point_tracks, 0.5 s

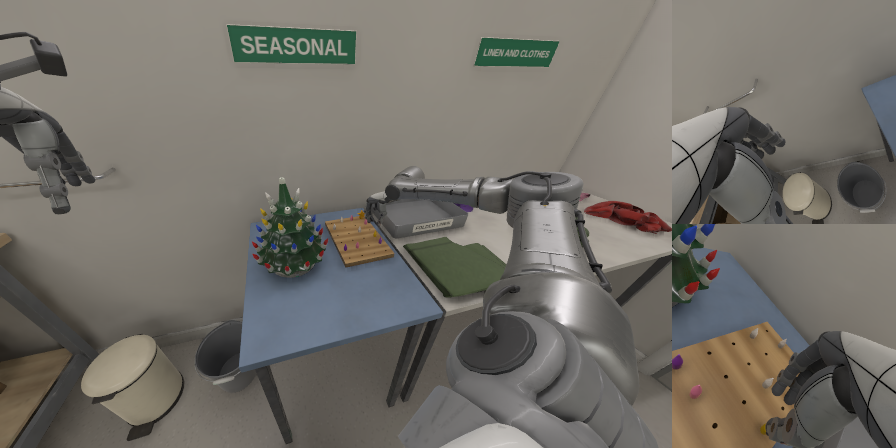R 154 -12 896, -1 84 55, -63 -43 65, 23, tips 15 30 135, 26 70 135, 7 70 135, -11 43 71. L -407 -55 348, 0 84 55, 61 43 -67, 104, tips 9 10 133, 25 -112 135, 6 -113 135, -11 -113 131. Base. Head -37 33. Camera 588, 0 -84 -55
0: (377.0, 192.6, 0.830)
1: (377.6, 222.3, 0.882)
2: (369.6, 217.7, 0.910)
3: (0.015, 0.030, 0.135)
4: (0.026, 0.070, 0.135)
5: (0.007, 0.070, 0.135)
6: (-0.011, 0.043, 0.071)
10: (12.7, 99.7, 0.283)
11: (65.4, 202.5, 0.307)
12: (79.3, 175.9, 0.389)
13: (0.009, 0.010, 0.133)
14: (0.025, -0.112, 0.135)
15: (0.006, -0.113, 0.135)
16: (-0.011, -0.113, 0.131)
base: (0.000, 0.000, 0.000)
head: (-0.652, 0.575)

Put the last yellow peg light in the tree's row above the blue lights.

0: (379.1, 197.5, 0.862)
1: (379.5, 226.0, 0.912)
2: (372.5, 221.1, 0.943)
3: (0.015, 0.030, 0.134)
4: (0.026, 0.071, 0.135)
10: (12.7, 99.7, 0.283)
11: (65.5, 202.5, 0.307)
12: (79.4, 175.9, 0.389)
